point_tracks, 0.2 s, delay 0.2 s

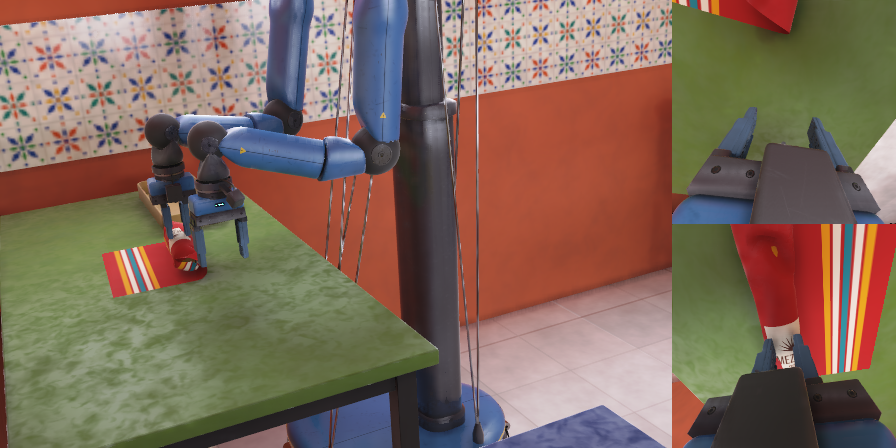R -347 15 1715, 8 94 33, -94 18 -29, 27. L -217 59 1500, 8 94 32, 91 -20 36, 72. Base. Camera 607, -8 -94 -32
0: (169.1, 177.3, 1.675)
1: (187.8, 227.8, 1.721)
2: (166.6, 231.7, 1.708)
10: (214.2, 194.1, 1.462)
11: (245.0, 248.8, 1.517)
12: (198.6, 258.9, 1.484)
base: (0.000, 0.000, 0.000)

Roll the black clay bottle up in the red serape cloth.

0: (144.6, 181.7, 1.660)
1: (163.9, 232.5, 1.707)
2: (142.4, 236.5, 1.693)
10: (214.2, 194.0, 1.462)
11: (245.0, 248.8, 1.517)
12: (198.6, 258.8, 1.484)
